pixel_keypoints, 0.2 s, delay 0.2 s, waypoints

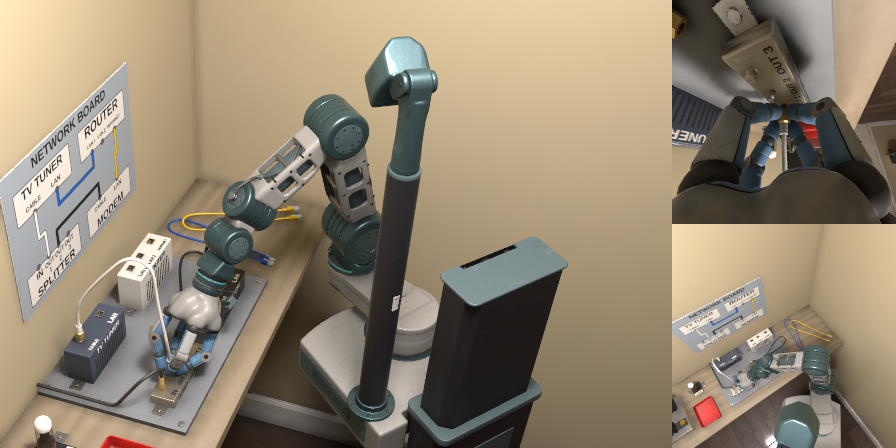R -309 264 1678, -43 90 13, 21 23 -95, 13, tips 0 -16 157, 16 0 157, 0 16 157, -15 0 157. Base. Camera 1312, 7 -79 -61

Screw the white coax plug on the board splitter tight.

R372654475339707494333711503t500514493i477500486m500479488r522500486 B500500500
